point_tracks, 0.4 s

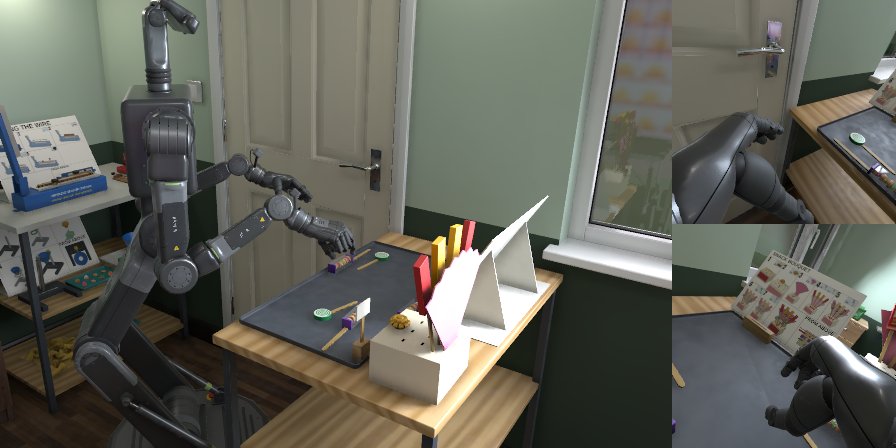R 17 79 1703, 36 78 51, 93 -22 -31, 26, tips 15 19 124, 15 75 126, 6 43 74, -10 40 66, -22 39 60. L -133 -72 2046, 52 83 -19, -74 32 -60, 96, tips 15 12 123, 21 -106 124, 4 -106 125, -13 -107 122, -28 -104 102. Base. Camera 789, 2 -94 -35
0: (325.1, 217.2, 1.642)
1: (333.4, 253.5, 1.710)
2: (348.9, 250.0, 1.696)
3: (0.015, 0.019, 0.124)
4: (0.015, 0.075, 0.126)
5: (0.006, 0.043, 0.074)
6: (-0.010, 0.040, 0.066)
7: (-0.022, 0.039, 0.060)
10: (276.2, 171.1, 2.069)
11: (280.5, 206.3, 2.012)
12: (307.9, 195.8, 2.081)
13: (0.015, 0.012, 0.123)
14: (0.021, -0.106, 0.124)
15: (0.004, -0.106, 0.125)
16: (-0.013, -0.107, 0.122)
17: (-0.028, -0.104, 0.102)
base: (0.000, 0.000, 0.000)

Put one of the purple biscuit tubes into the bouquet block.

0: (326.3, 219.3, 1.728)
1: (331.8, 248.8, 1.814)
2: (345.8, 249.7, 1.793)
3: (0.015, 0.019, 0.125)
5: (0.006, 0.043, 0.073)
7: (-0.021, 0.039, 0.060)
10: (276.2, 171.0, 2.069)
11: (280.5, 206.2, 2.012)
12: (307.9, 195.7, 2.081)
